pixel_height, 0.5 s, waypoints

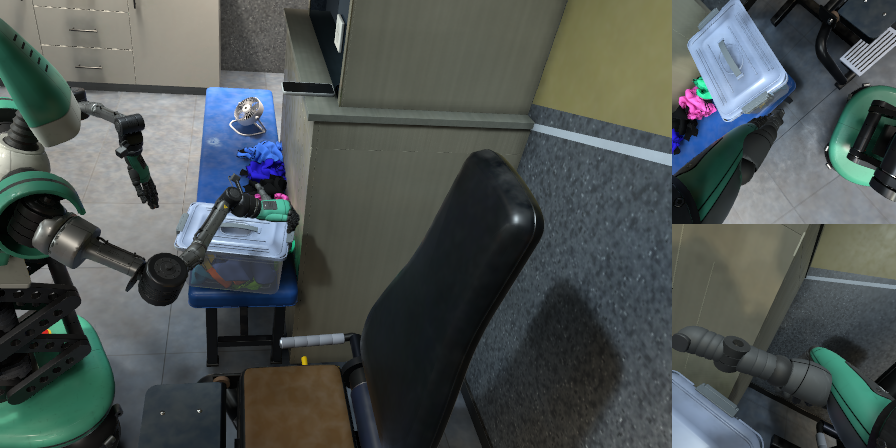R -27 1008 1349, 38 88 28, 89 -43 13, 33, tips 122 1 32, 21 50 123, 4 48 120, -11 46 114, -26 47 103. L -530 993 1416, -62 78 -4, -78 -62 -4, 29, tips 55 -104 74, 26 -142 99, 5 -154 102, -18 -145 97, -40 -120 89. Base. Camera 1300, 7 59 80, 99 -11 0

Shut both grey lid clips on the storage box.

done
